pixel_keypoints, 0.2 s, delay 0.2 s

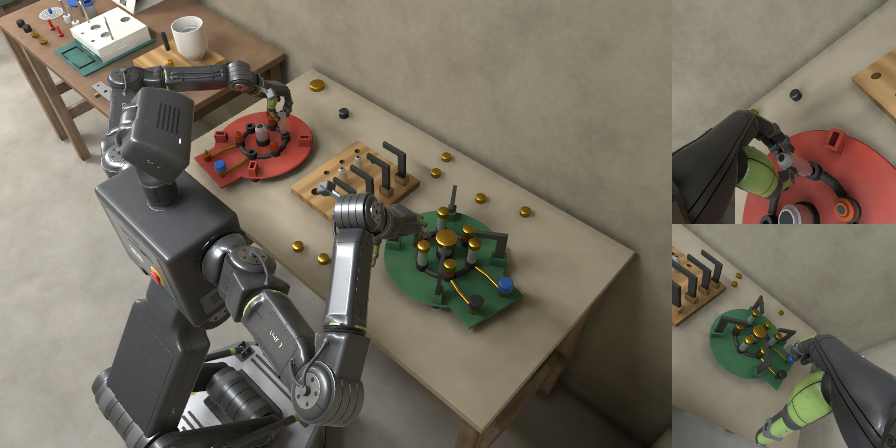R 112 42 1179, 6 64 76, 72 -55 41, 96, tips 15 -12 123, 21 106 124, 4 106 125, -13 107 122, -28 104 102. L -166 -333 1791, 8 64 76, -68 60 -43, 15, tips 15 -31 124, 23 -62 125, 6 -61 125, -10 -43 56, -22 -42 51. Base. Camera 2082, -6 -65 -76

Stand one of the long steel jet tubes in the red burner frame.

R556470500 L440290503443341505448336501t502478492i498513496m500511495r500500500l501501501 B500500500
